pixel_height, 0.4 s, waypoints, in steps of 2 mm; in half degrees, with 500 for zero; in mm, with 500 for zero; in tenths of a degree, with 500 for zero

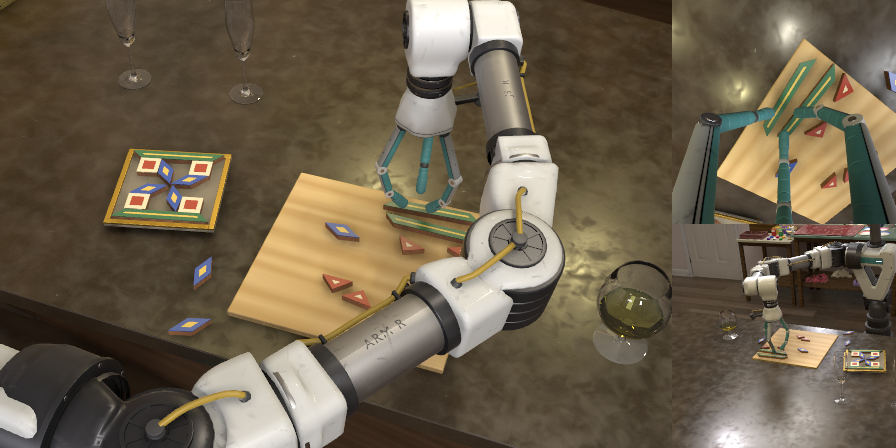R 122 945 972, 0 100 0, -24 0 -97, 31, tips 0 -22 200, 19 11 200, -19 11 200. Base. Camera 1820, 0 72 70, 100 0 0

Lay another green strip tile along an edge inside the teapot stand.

R432201433500501499501t500500500i500500500m500500500 B500500500
